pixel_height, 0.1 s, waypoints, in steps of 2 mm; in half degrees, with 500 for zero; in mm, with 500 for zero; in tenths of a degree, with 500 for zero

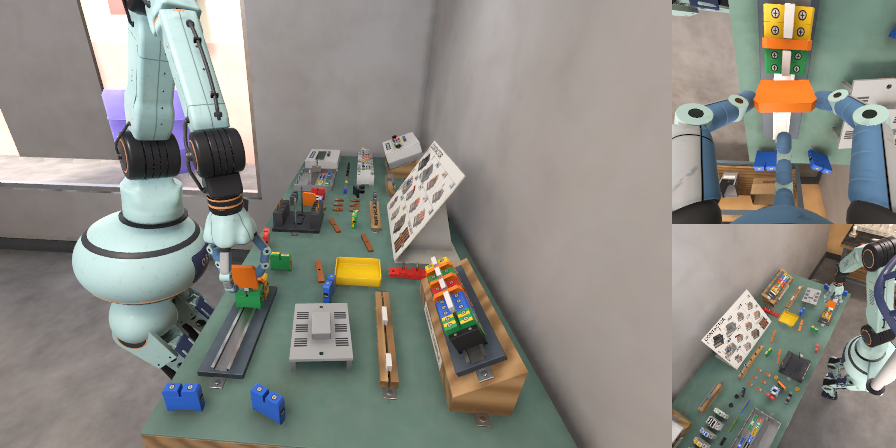R -190 383 543, 1 100 4, 86 1 -51, 58, tips 0 -39 147, 34 21 147, -27 16 145. Base. Camera 1328, 1 44 90, 100 -1 0

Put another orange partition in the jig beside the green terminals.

R240292452499501500466t500515496i484485495m511494496 B500500500
